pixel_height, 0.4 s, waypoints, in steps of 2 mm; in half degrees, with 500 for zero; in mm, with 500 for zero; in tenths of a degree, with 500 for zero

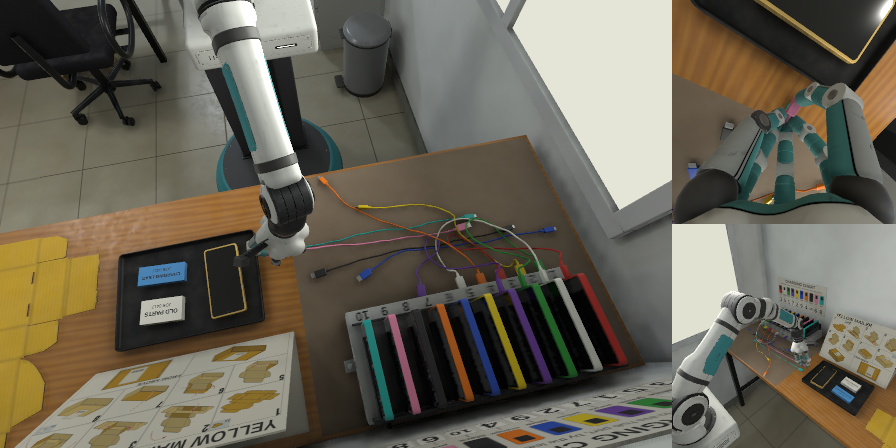R -139 730 242, -21 98 -2, 20 6 98, 2, tips 0 -7 148, 34 -12 146, 8 8 146, -3 8 151, -8 -1 151. Base. Camera 1599, -2 92 39, 100 2 0

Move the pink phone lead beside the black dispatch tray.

R280250434500500500498t500511494i495502498m493494495r508485492l517504492 B499477500
